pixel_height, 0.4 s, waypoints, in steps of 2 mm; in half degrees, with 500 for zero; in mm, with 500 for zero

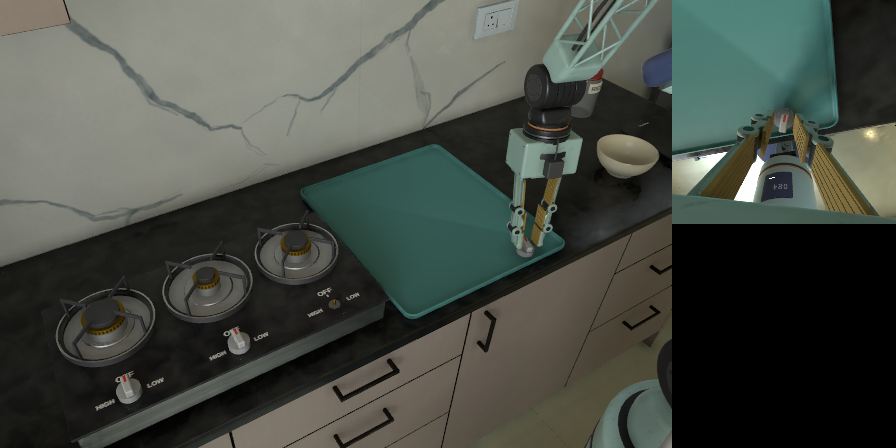R 418 837 942, 2 99 -15, 99 0 16, 35. Camera 1737, 0 65 76, 100 1 0

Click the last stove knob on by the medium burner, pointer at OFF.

R527235448500500500465
